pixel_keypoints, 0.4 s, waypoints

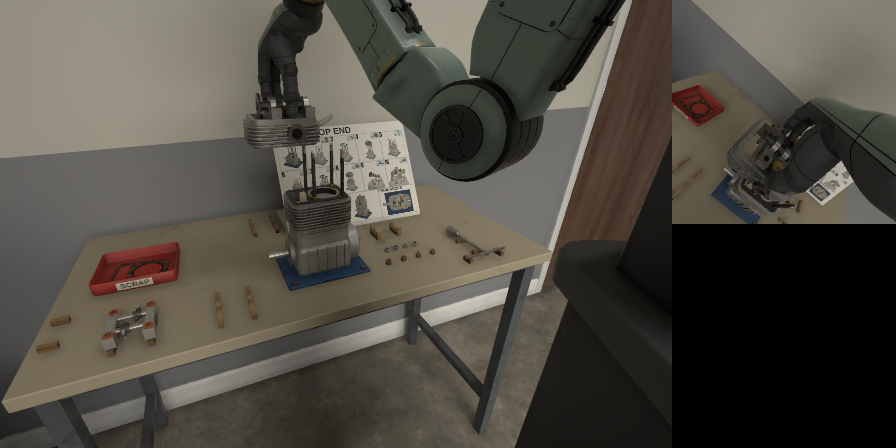R -101 -222 636, 0 90 44, -49 -38 78, 72, tips 20 11 149, 27 106 150, 7 97 150, -17 99 146. Base. Camera 1218, -1 -90 -45

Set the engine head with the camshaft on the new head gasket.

R476211544487321553470314531t500539493i500478499m499489498r501494499 B500500500
